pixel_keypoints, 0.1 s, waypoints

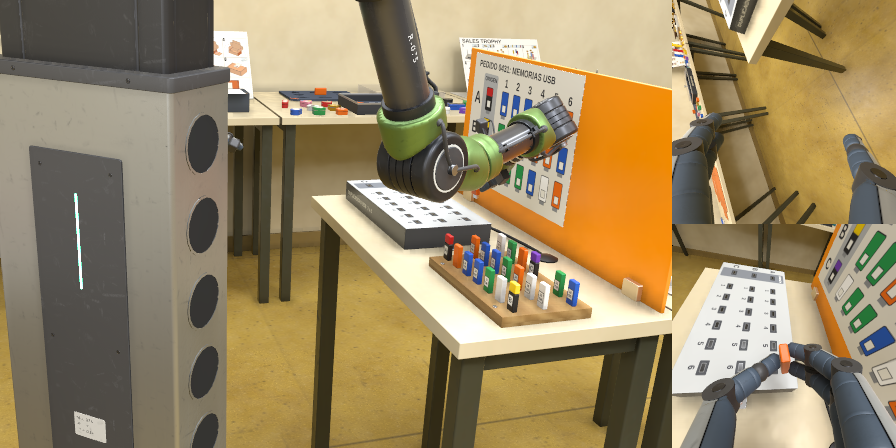R 280 -81 1487, -11 32 94, 93 -30 21, 5, tips 0 -11 144, 12 11 146, -12 11 146. L -239 -104 1547, 24 46 86, -29 87 -39, 126, tips 0 75 145, 12 -74 147, -12 -74 147. Base. Camera 1263, 5 -95 -31

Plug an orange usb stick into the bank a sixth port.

R653414512630451511637449510t500507497i500495498m500495498 L362375500372469500397380501 B500500501
